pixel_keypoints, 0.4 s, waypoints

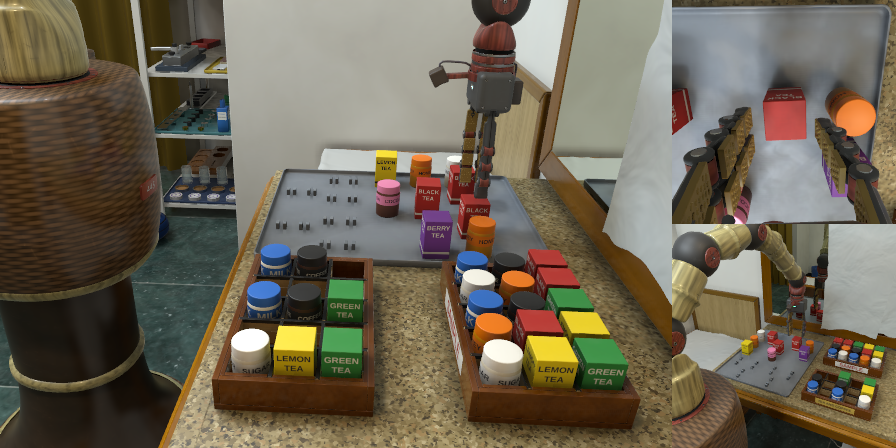R 233 -75 963, -1 90 44, -2 44 -90, 56. Base. Camera 459, 2 -90 -44

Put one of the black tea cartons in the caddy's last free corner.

R647354514634447505641468521 B500500500
